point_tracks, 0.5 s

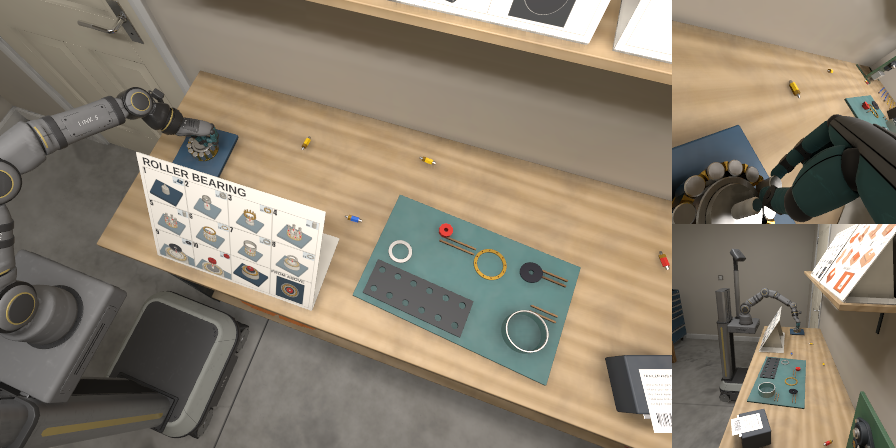R -332 -213 1101, 6 37 93, 100 -2 -6, 3, tips 13 27 104, 13 49 105, 6 37 54. Base. Camera 1871, -5 -36 -93
0: (192.2, 114.8, 0.990)
1: (205.1, 142.6, 1.102)
2: (213.8, 142.3, 1.101)
3: (0.013, 0.027, 0.104)
4: (0.013, 0.049, 0.105)
5: (0.006, 0.037, 0.054)
base: (0.000, 0.000, 0.000)

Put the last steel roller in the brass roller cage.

0: (191.9, 114.3, 0.987)
1: (204.4, 142.2, 1.100)
2: (214.0, 141.9, 1.098)
3: (0.013, 0.026, 0.104)
4: (0.013, 0.052, 0.105)
